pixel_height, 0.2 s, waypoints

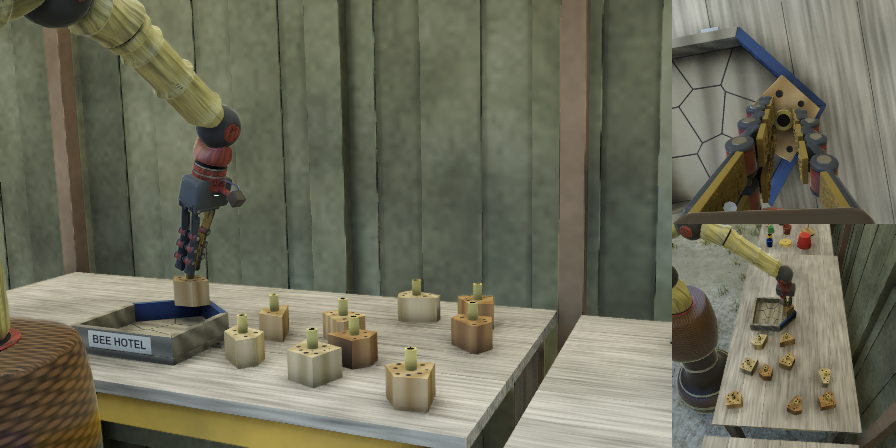R -293 281 1477, -28 94 19, 55 -1 83, 15. Camera 416, 0 15 99, 100 3 0

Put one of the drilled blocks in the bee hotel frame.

R191266123500500500485
